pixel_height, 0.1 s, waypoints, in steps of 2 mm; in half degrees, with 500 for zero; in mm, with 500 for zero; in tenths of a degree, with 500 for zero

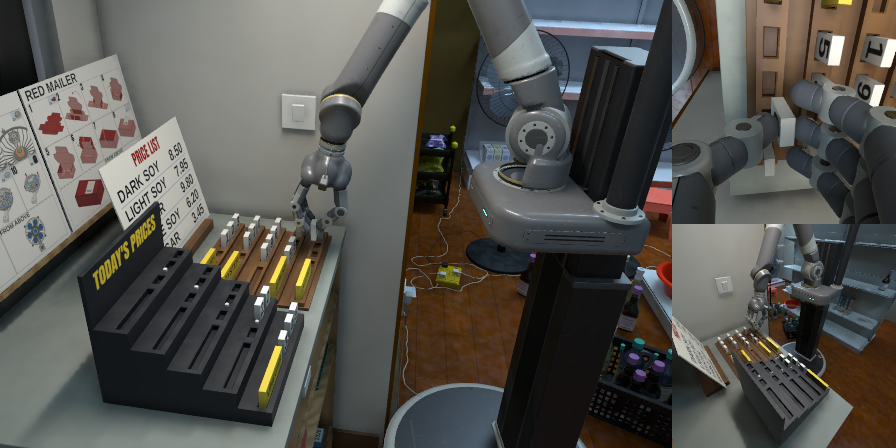R -26 592 1154, -17 98 2, -98 -18 12, 9, tips 0 -16 176, 30 14 178, 0 17 178, -30 14 178. Base. Camera 1541, 2 46 89, 100 -4 0

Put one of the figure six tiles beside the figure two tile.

R306224485500500500491t500503499i500500500m500497499r500501500 B500500500
